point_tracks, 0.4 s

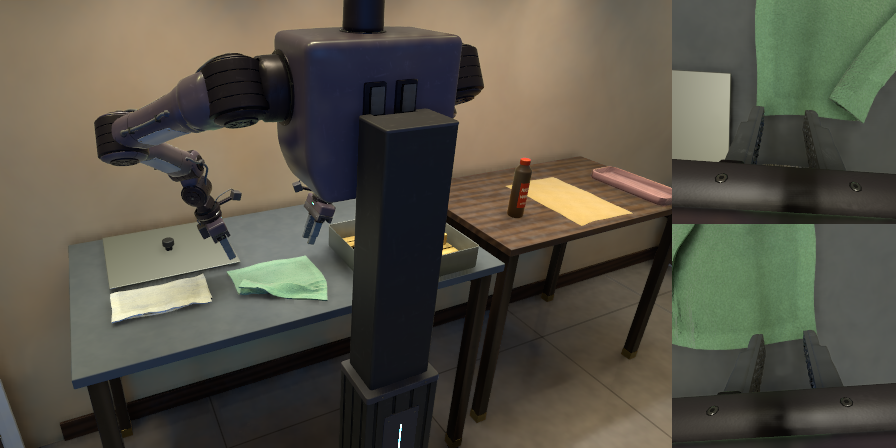R -81 39 1526, -33 90 29, -40 -41 82, 34. L -300 76 1439, 29 78 55, 40 42 -81, 34. Base. Camera 1630, 2 -89 -45
0: (320.9, 199.5, 1.491)
1: (311.3, 240.1, 1.504)
2: (304.9, 232.4, 1.548)
10: (210.3, 216.5, 1.373)
11: (230.7, 254.7, 1.417)
12: (226.2, 245.7, 1.461)
base: (0.000, 0.000, 0.000)

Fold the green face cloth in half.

0: (314.5, 217.2, 1.514)
1: (304.8, 257.0, 1.528)
2: (298.8, 248.8, 1.572)
10: (218.6, 232.9, 1.413)
11: (238.2, 269.6, 1.456)
12: (233.8, 260.5, 1.501)
